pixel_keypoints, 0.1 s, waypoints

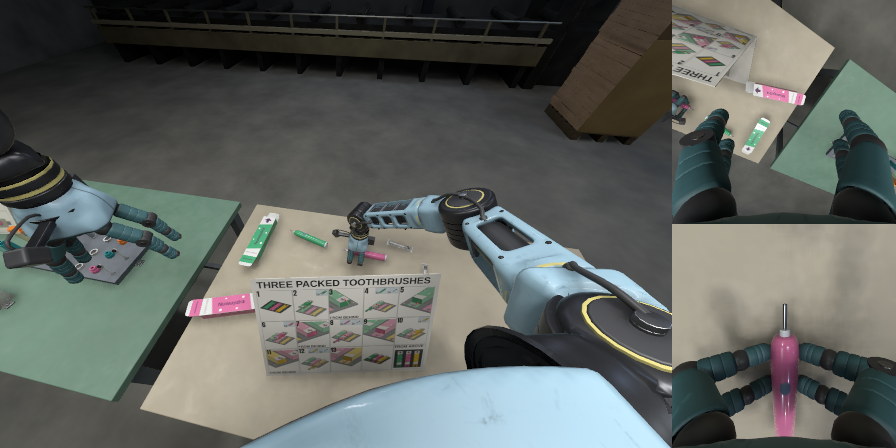R 77 117 839, 0 63 77, 22 -76 62, 20, tips 19 -17 108, 19 19 108, -19 19 109, -19 -18 108. L -335 48 358, 0 64 77, -95 25 -21, 112, tips 19 66 131, 19 -66 131, -19 -66 131, -19 66 131. Base. Head -20 50. Camera 1567, 0 -64 -77

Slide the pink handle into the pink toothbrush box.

R522514491519548497520538486t500504498i500493496m500494496r500506496 L238478568262560570341541536t500488500i500512500m500513500r500488500 B500500501 E501500
